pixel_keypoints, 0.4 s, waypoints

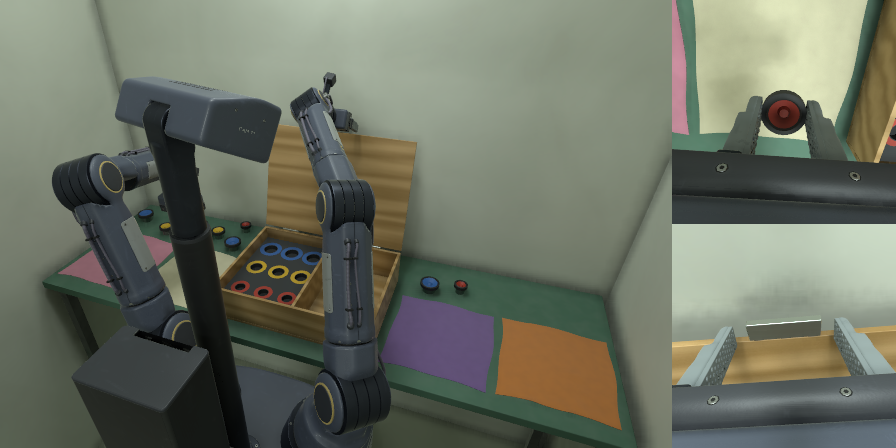R 6 -267 1194, 29 -3 96, 94 18 -28, 86. L -409 20 1230, 3 79 61, 94 18 -28, 37. Base. Camera 846, 0 -84 -54

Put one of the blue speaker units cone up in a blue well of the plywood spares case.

R494343447487362452526366453 L344456500362512501347506499 B500500500
